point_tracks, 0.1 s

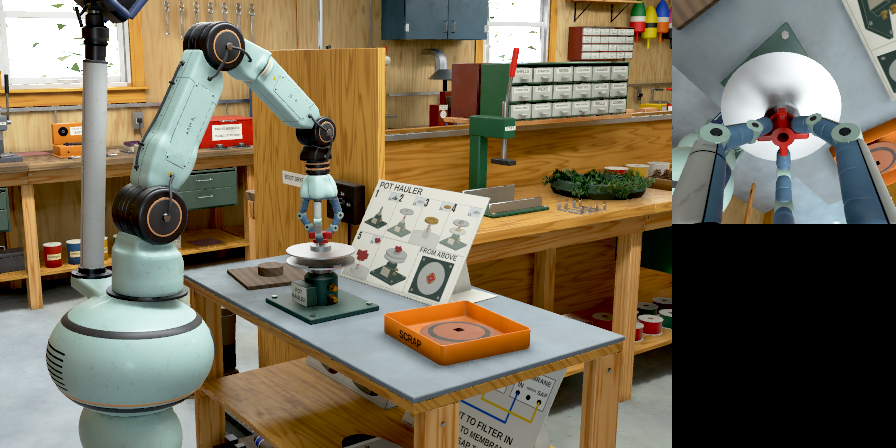R -37 24 2016, 4 98 20, 83 8 -55, 35, tips 0 -23 144, 19 7 144, -28 16 146. Base. Camera 615, -1 -98 -20
0: (317.5, 184.5, 1.991)
1: (310.9, 231.8, 2.031)
2: (329.0, 233.7, 2.001)
3: (0.000, -0.023, 0.144)
4: (0.019, 0.007, 0.144)
5: (-0.028, 0.016, 0.146)
base: (0.000, 0.000, 0.000)

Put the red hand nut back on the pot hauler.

0: (317.5, 185.4, 1.990)
1: (313.2, 232.9, 2.026)
2: (326.7, 234.4, 2.004)
3: (0.000, -0.021, 0.144)
4: (0.016, 0.007, 0.143)
5: (-0.024, 0.012, 0.145)
